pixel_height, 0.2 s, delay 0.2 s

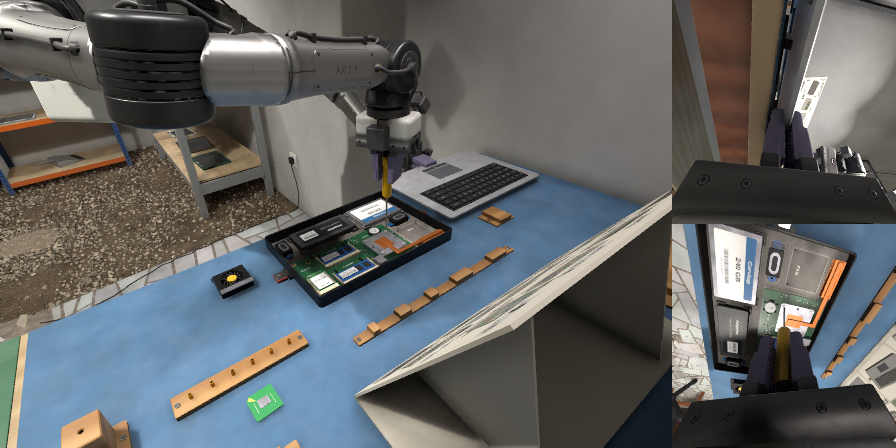R 74 267 577, 0 100 0, 85 0 -53, 16. L 219 394 877, 55 0 -83, 0 -100 0, 5. Base. Camera 406, -4 54 84, 100 7 0

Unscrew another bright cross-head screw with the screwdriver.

R388172139501613500484 L427165012500500500495 B500500500
